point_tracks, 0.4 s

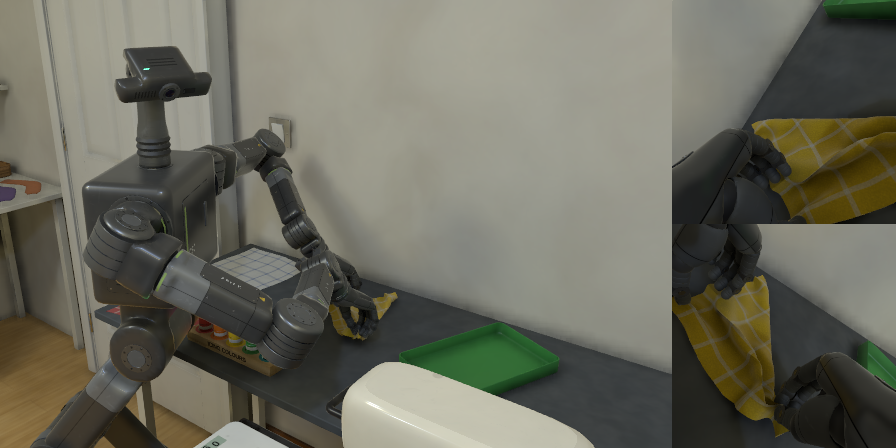R 42 257 1587, 0 94 35, 79 -21 57, 0, tips 16 54 122, 21 67 125, 4 63 124, -13 61 121, -28 63 109. L 13 196 1748, 0 94 35, -95 11 -29, 42, tips 15 -19 124, 21 -76 125, 4 -77 125, -13 -77 122, -27 -79 109. Base. Camera 831, 0 -94 -35
0: (352.6, 284.9, 1.545)
1: (349.1, 331.5, 1.581)
2: (355.6, 329.0, 1.592)
3: (0.016, 0.054, 0.122)
4: (0.021, 0.067, 0.125)
5: (0.004, 0.063, 0.124)
6: (-0.013, 0.061, 0.121)
7: (-0.028, 0.063, 0.109)
10: (340.1, 255.3, 1.706)
11: (328.8, 298.8, 1.739)
12: (351.1, 295.5, 1.757)
13: (0.015, -0.019, 0.124)
14: (0.021, -0.076, 0.125)
15: (0.004, -0.077, 0.125)
16: (-0.013, -0.077, 0.122)
17: (-0.027, -0.079, 0.109)
base: (0.000, 0.000, 0.000)

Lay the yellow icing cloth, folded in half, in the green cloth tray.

0: (352.8, 285.4, 1.545)
1: (349.3, 332.0, 1.581)
2: (355.6, 329.4, 1.593)
3: (0.019, 0.079, 0.107)
4: (0.021, 0.050, 0.120)
5: (0.005, 0.056, 0.122)
7: (-0.028, 0.064, 0.109)
10: (339.6, 262.5, 1.710)
11: (328.1, 305.9, 1.742)
12: (350.7, 302.4, 1.761)
13: (0.015, -0.018, 0.124)
14: (0.021, -0.076, 0.126)
15: (0.004, -0.076, 0.125)
